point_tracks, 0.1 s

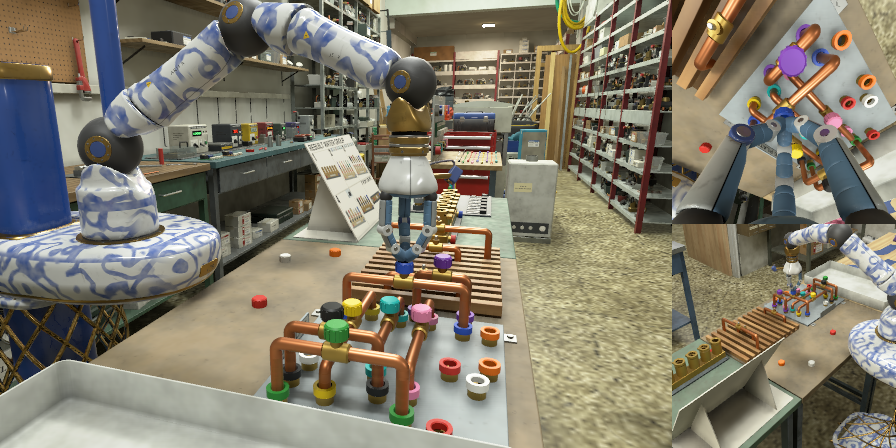R 108 43 732, 0 98 20, -5 20 -98, 0, tips 0 -4 146, 4 5 146, -6 4 146. Base. Camera 338, -1 -97 -24
0: (406.9, 173.3, 0.708)
1: (403.9, 248.9, 0.742)
2: (405.1, 252.1, 0.722)
3: (0.000, -0.004, 0.146)
4: (0.004, 0.005, 0.146)
5: (-0.006, 0.004, 0.146)
base: (0.000, 0.000, 0.000)

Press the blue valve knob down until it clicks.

0: (410.3, 160.8, 0.721)
1: (407.2, 235.4, 0.757)
2: (408.2, 239.2, 0.730)
3: (0.000, -0.021, 0.145)
4: (0.016, 0.009, 0.144)
5: (-0.016, 0.010, 0.144)
base: (0.000, 0.000, 0.001)
